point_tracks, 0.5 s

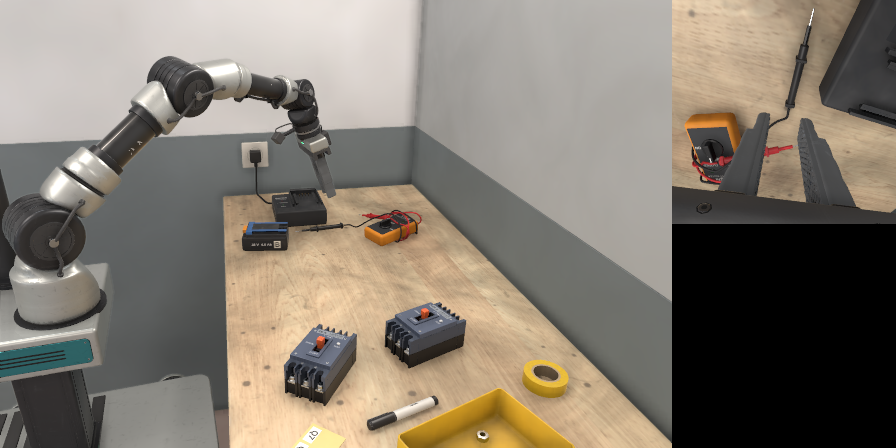R -21 -92 1448, 28 83 48, -37 -37 85, 29. Camera 617, 0 -92 -40
0: (313.9, 149.4, 1.390)
1: (330.5, 192.0, 1.427)
2: (324.1, 186.3, 1.469)

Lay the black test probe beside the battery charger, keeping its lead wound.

0: (316.7, 144.1, 1.363)
1: (335.2, 190.7, 1.383)
2: (322.2, 180.4, 1.458)
